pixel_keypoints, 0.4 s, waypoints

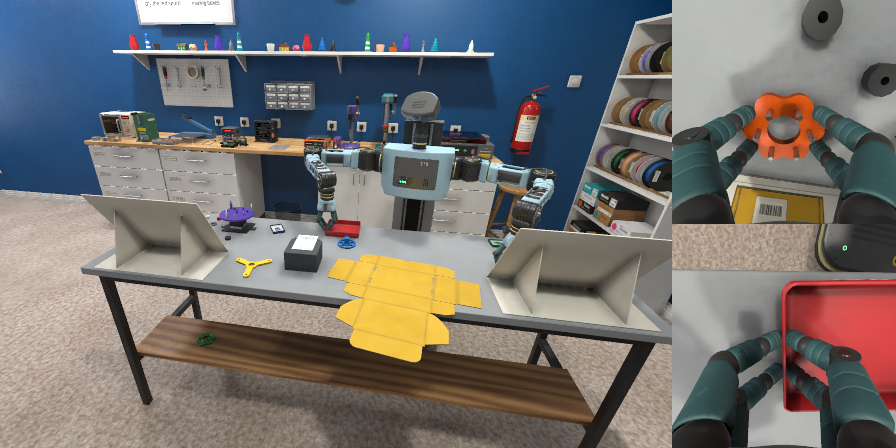R -40 11 1454, -1 91 42, 99 7 -12, 0, tips 19 -7 130, 19 7 131, -19 7 131, -19 -7 131. L 638 156 1179, -2 91 42, 100 0 4, 51, tips 19 33 131, 19 -34 131, -19 -34 131, -19 34 131. Base. Camera 637, 2 -91 -42

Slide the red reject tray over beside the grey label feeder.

R476463506474500506478500506t500510496i500482490m500481489r500518490 L680519501683562501660563501t500510500i500491500m500490500r500509500 B500500500
